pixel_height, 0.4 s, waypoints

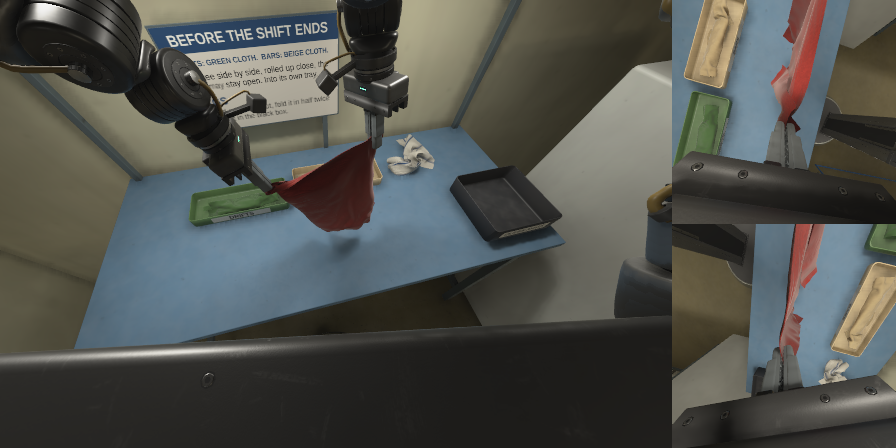R 79 294 390, 15 98 -10, -62 17 77, 2. L -148 347 321, 34 94 6, 27 -3 -96, 2. Base. Head -3 57. Camera 670, 0 84 54, 100 0 0

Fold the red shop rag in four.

R368131392505472485503 L264186312507496496498 B500500500
